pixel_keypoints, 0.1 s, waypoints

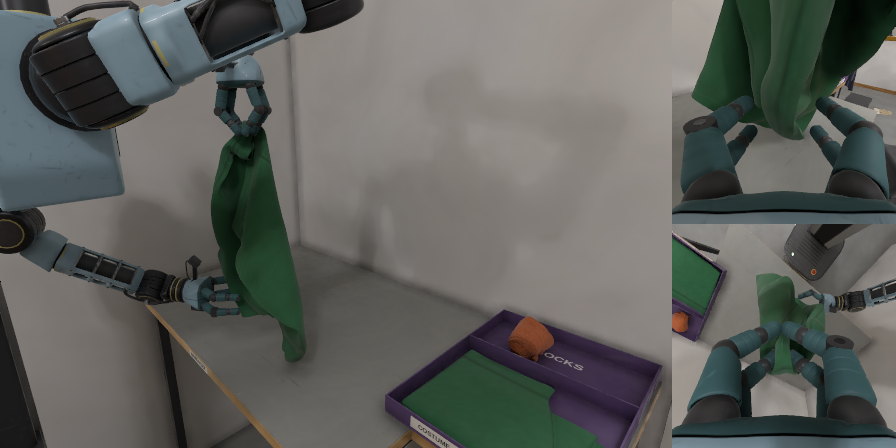R -178 -184 753, 3 96 27, -98 -3 20, 0, tips 19 -10 128, 19 5 128, -19 9 129, -19 -10 130. L -231 175 930, 99 9 -9, -11 27 -96, 64, tips 18 41 131, 19 -40 131, -19 -40 131, -19 39 131. Base. Camera 574, -3 -96 -27

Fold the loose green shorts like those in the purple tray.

R403258498413357499404357499t500513494i500481489m500477487r500524487 L357598500398618506409597495t500496499i500506500m500506500r500494500 B501500500
